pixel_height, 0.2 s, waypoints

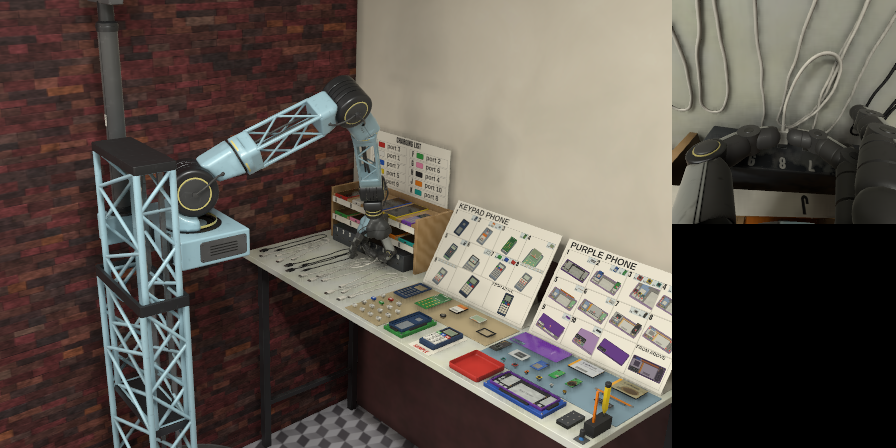R 161 1034 2503, 11 98 18, -74 -4 68, 7, tips 0 -17 158, 30 95 176, 0 14 160, -30 94 177. Camera 1063, 0 34 94, 100 -1 0

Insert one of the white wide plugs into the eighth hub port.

R377257028500496500493t500509494i500500500m500486492r500500500
